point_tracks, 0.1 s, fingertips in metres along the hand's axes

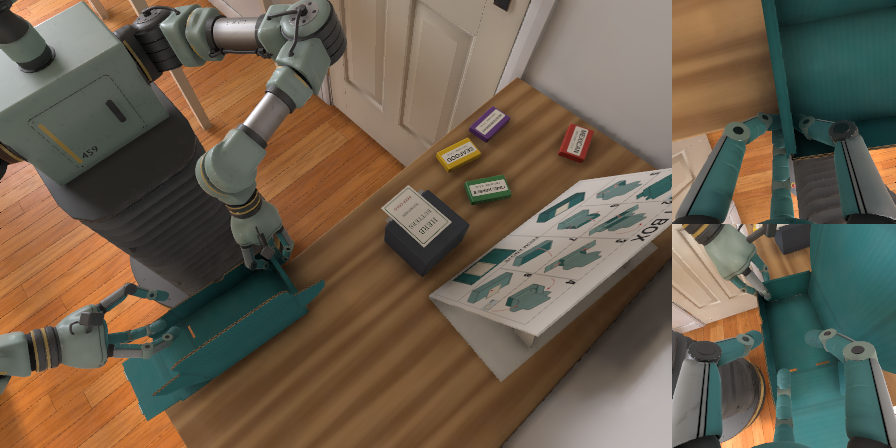R -292 159 699, 75 -11 65, 8 99 8, 56, tips 0 -36 146, 31 18 147, -31 18 147. L -122 68 836, 22 66 72, -58 68 -44, 7, tips 0 17 146, 11 -2 146, 0 -6 144. Base. Camera 804, -7 -42 -90
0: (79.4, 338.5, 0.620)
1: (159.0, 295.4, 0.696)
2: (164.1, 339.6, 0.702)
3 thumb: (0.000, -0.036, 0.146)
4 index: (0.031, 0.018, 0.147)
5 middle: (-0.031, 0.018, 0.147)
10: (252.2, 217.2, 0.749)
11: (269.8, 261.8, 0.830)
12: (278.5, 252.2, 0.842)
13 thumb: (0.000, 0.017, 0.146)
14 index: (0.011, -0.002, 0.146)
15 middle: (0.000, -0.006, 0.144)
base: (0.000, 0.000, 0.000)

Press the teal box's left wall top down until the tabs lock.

0: (68.5, 357.1, 0.618)
1: (149.8, 310.7, 0.687)
2: (153.4, 351.6, 0.706)
3 thumb: (0.000, -0.035, 0.147)
4 index: (0.031, 0.018, 0.146)
10: (249.9, 214.0, 0.737)
11: (268.2, 259.2, 0.818)
12: (276.6, 250.0, 0.829)
13 thumb: (0.000, 0.017, 0.145)
14 index: (0.010, -0.002, 0.145)
15 middle: (-0.001, -0.005, 0.144)
